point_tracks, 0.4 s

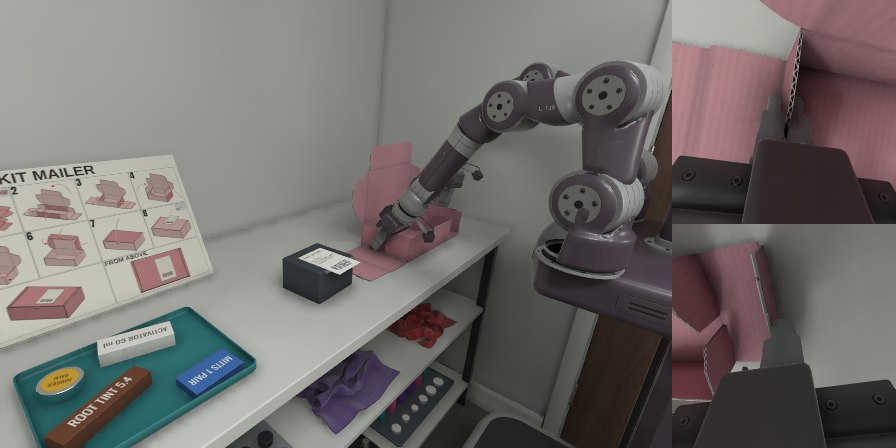R 358 -56 1245, -21 94 26, 64 -7 77, 0. L 115 55 1036, -45 63 63, 66 -24 71, 7. Base. Camera 423, 4 -94 -34
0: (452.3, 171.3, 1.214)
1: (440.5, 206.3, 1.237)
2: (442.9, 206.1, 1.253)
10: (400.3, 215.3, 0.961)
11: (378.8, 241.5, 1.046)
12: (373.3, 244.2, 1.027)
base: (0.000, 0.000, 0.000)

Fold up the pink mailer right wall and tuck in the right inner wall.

0: (452.2, 179.4, 1.229)
1: (438.6, 213.3, 1.240)
2: (440.8, 213.8, 1.256)
10: (400.4, 216.2, 0.963)
11: (378.3, 242.7, 1.046)
12: (374.1, 244.6, 1.031)
